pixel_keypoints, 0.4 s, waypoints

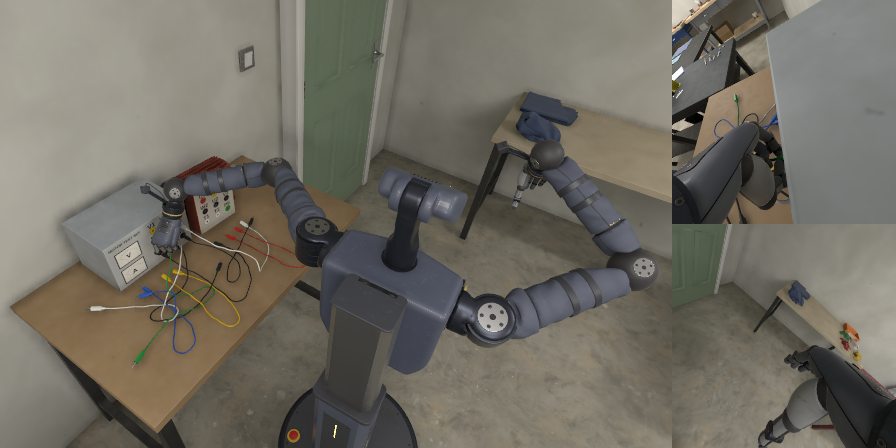R 523 -86 1189, -7 73 68, 49 -57 66, 96, tips 15 -12 123, 21 106 124, 4 106 125, -13 107 122, -28 104 102. L -554 80 1368, -11 55 82, 31 -77 56, 0, tips 14 -46 103, 18 -55 110, 6 -45 63, -10 -43 56, -22 -42 51. Base. Camera 1107, 7 -73 -68

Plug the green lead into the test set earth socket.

R696401500676469500684438500t500500500 L321503503331529503328536503t508480485i508528473m500500500r500500500l501500500
